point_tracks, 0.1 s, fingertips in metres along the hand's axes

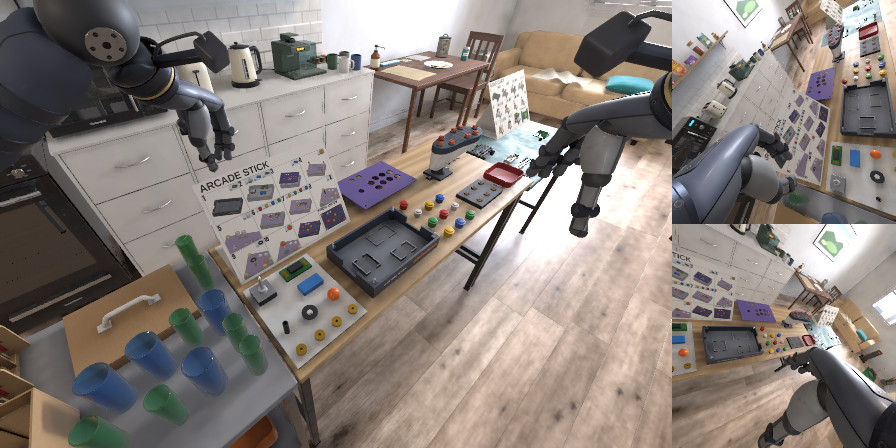R 270 -37 347, 0 74 67, 14 -66 74, 96, tips 15 -12 123, 21 106 124, 4 106 125, -13 107 122, -28 104 102. L -194 -109 465, 0 74 67, -14 66 -74, 20, tips 15 -29 125, 24 -64 125, 6 -64 125, -10 -40 66, -21 -39 60. Base. Head 8 42. Camera 1475, 0 -74 -67
0: (622.0, 88.8, 0.267)
1: (579.0, 224.4, 0.305)
2: (537.4, 168.2, 0.390)
3 thumb: (0.015, -0.012, 0.123)
4 index: (0.021, 0.106, 0.124)
5 middle: (0.004, 0.106, 0.125)
6 ring: (-0.013, 0.107, 0.122)
7 little: (-0.028, 0.104, 0.102)
10: (191.8, 76.8, 0.385)
11: (210.8, 162.8, 0.450)
12: (221.8, 150.7, 0.480)
13 thumb: (0.015, -0.029, 0.125)
14 index: (0.024, -0.064, 0.125)
15 middle: (0.006, -0.064, 0.125)
16 ring: (-0.010, -0.040, 0.066)
17 little: (-0.021, -0.039, 0.060)
base: (0.000, 0.000, 0.000)
head: (0.142, 0.733)

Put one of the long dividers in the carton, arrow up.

0: (622.9, 88.3, 0.266)
1: (579.4, 224.5, 0.303)
2: (537.7, 168.0, 0.389)
10: (191.3, 76.8, 0.384)
11: (210.5, 162.9, 0.449)
12: (221.6, 150.8, 0.479)
14 index: (0.023, -0.065, 0.125)
15 middle: (0.007, -0.064, 0.125)
base: (0.000, 0.000, 0.115)
